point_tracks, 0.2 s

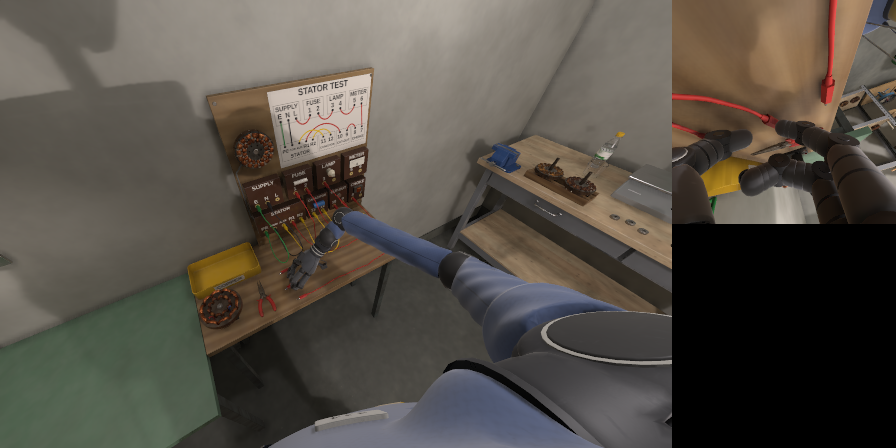R -191 247 1015, -62 75 25, 22 47 -86, 14, tips 0 -50 165, 15 -2 168, -15 -25 120. Base. Head -20 45. Camera 931, 0 -70 -72
0: (305.9, 262.4, 0.985)
1: (288.6, 280.2, 1.029)
2: (289.0, 285.8, 1.000)
3: (0.000, -0.050, 0.165)
4: (0.015, -0.002, 0.168)
5: (-0.015, -0.025, 0.120)
base: (0.000, 0.000, 0.000)
head: (-0.342, 0.792)

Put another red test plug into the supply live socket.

0: (305.9, 263.3, 0.989)
1: (288.9, 281.0, 1.035)
2: (289.4, 286.5, 1.006)
4: (0.015, -0.002, 0.169)
